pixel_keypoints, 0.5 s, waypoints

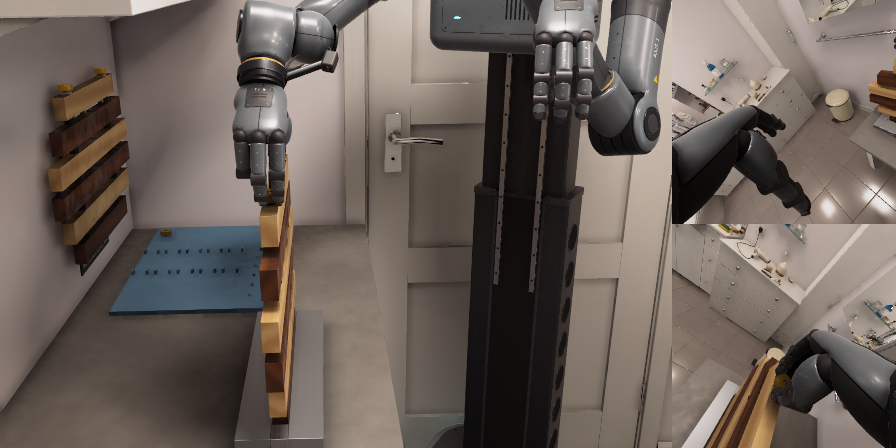R -81 -43 953, 1 95 33, -5 33 -94, 19, tips 16 27 124, 25 61 125, 6 63 125, -13 40 67. L 265 -154 919, 2 94 33, 23 -33 92, 96, tips 17 13 122, 29 -106 123, 6 -107 125, -18 -107 121. Camera 627, -2 -94 -33

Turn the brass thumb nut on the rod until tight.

R433312499446448486430452515t502515497i500494498m500491497r500500495 L718166500
